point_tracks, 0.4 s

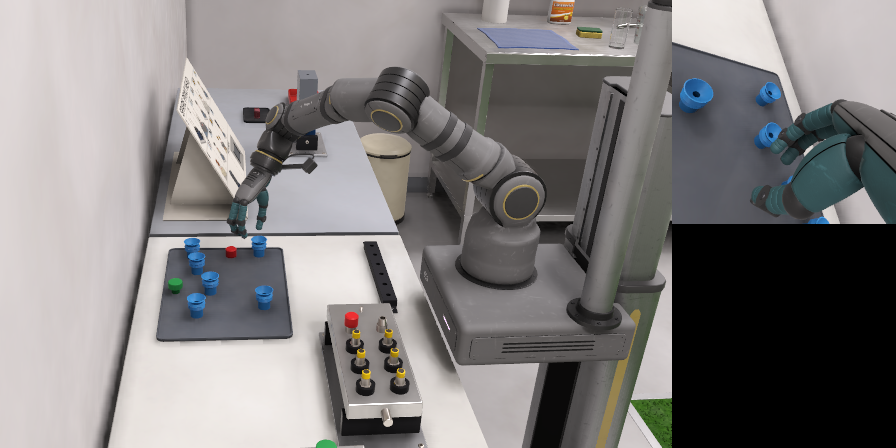R -167 8 1526, -5 90 44, -66 30 -69, 31, tips 13 17 105, 20 61 105, 6 61 105. Base. Camera 812, 5 -89 -45
0: (249.3, 170.1, 1.472)
1: (259.0, 223.2, 1.543)
2: (239.7, 231.3, 1.508)
3: (0.013, 0.017, 0.105)
4: (0.020, 0.061, 0.105)
5: (0.006, 0.061, 0.105)
base: (0.000, 0.000, 0.000)

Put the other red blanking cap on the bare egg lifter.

0: (231.3, 179.1, 1.562)
1: (241.2, 228.8, 1.632)
2: (221.5, 236.0, 1.599)
4: (0.020, 0.062, 0.105)
